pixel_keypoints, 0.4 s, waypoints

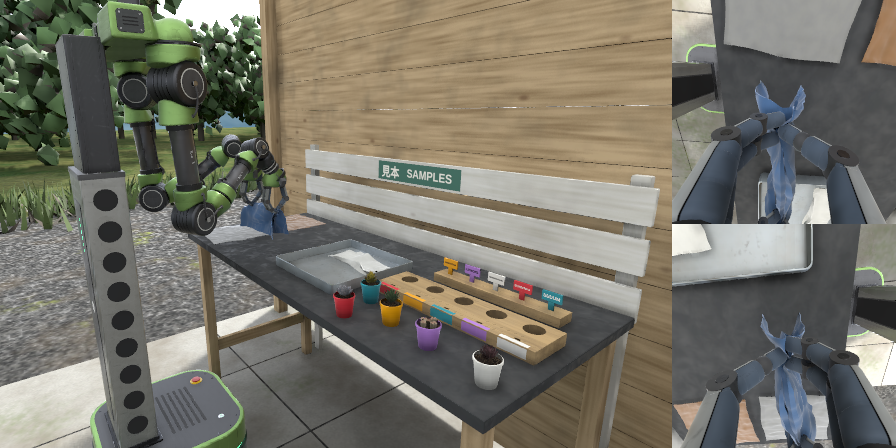R -221 -51 1593, 1 97 25, -81 15 -57, 0, tips 0 -5 141, 12 7 144, -12 7 144. L -330 -86 1726, 1 97 25, 81 -15 57, 0, tips 0 3 141, 12 -7 146, -12 -11 144. Base. Camera 1320, -1 -97 -25

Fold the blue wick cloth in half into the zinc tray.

R438429499442477499437478499t500520488i500483491m500482491 L415421499419466499414467499t500481489i500523488m500515493 B486447500
